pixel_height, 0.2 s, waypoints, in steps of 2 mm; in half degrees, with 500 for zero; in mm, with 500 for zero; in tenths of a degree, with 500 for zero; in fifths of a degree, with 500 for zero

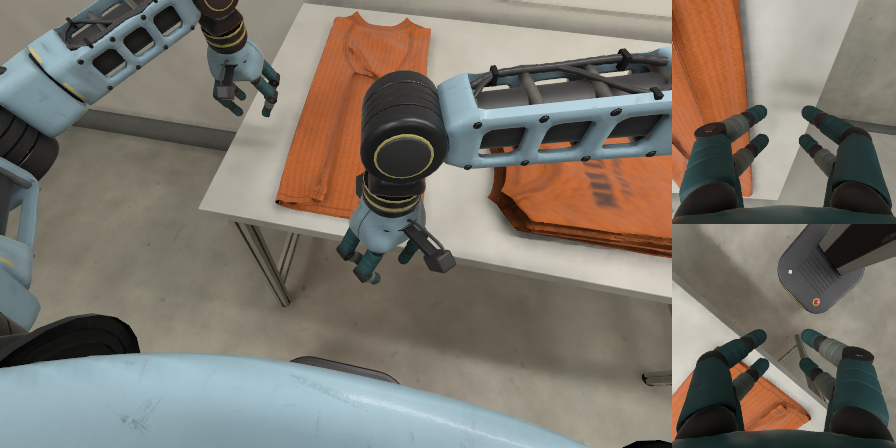R 64 399 173, 5 100 -8, -83 0 -56, 35, tips 19 -26 131, 19 26 131, -19 26 131, -19 -25 131. L -157 393 488, 2 98 19, -100 1 5, 35, tips 18 26 131, 19 -25 131, -19 -26 131, -19 25 131. Base. Head 12 60. Camera 1295, 0 87 49, 100 0 0

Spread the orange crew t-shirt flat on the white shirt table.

R385246448501488502501t500499500i500500500m500500500r500500500 L255110451496480496500t500500500i500499500m500500500r500500500 B500500500 E500500
